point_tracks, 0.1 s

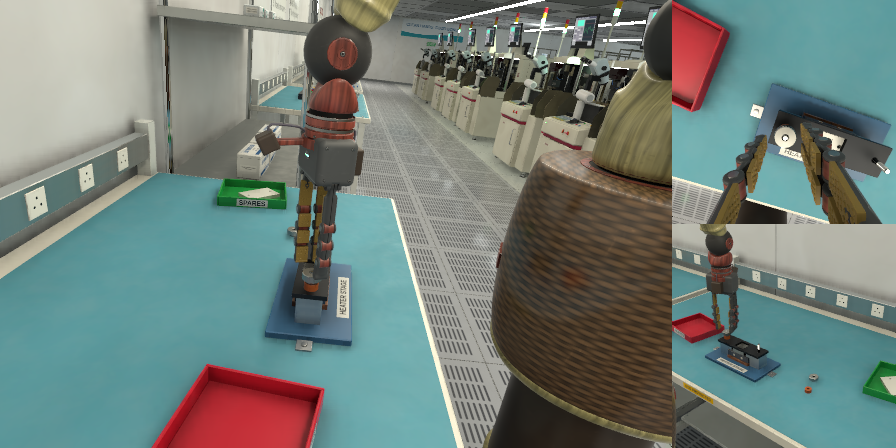R -30 47 631, -12 92 38, -34 -40 85, 42. Camera 1257, 11 -92 -38
0: (323.1, 176.4, 0.584)
1: (321.0, 266.0, 0.604)
2: (308.3, 246.1, 0.657)

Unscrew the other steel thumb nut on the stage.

0: (321.5, 184.6, 0.590)
1: (319.6, 273.1, 0.610)
2: (307.0, 252.8, 0.663)
